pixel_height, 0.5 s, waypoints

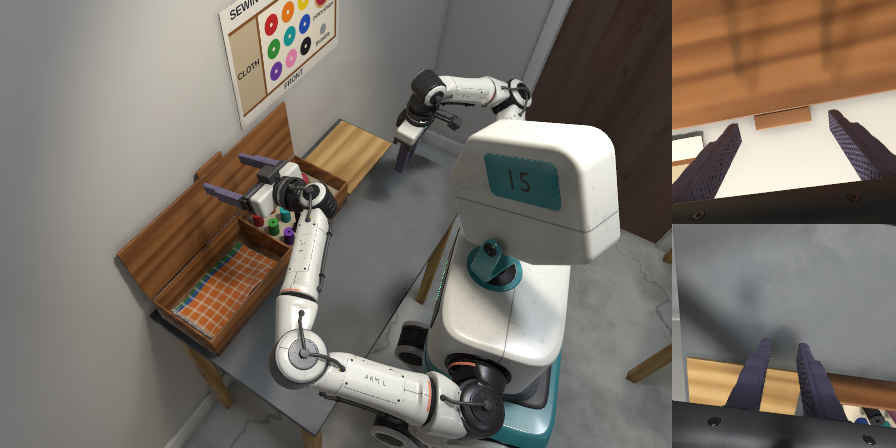R 190 946 873, -9 99 5, -55 0 -84, 30. L -231 809 710, -79 30 53, -57 -4 -82, 102. Base. Camera 1107, 1 81 58, 100 -1 0

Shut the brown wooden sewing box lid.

R406161163499501498500 L226169302506499501500 B500500501
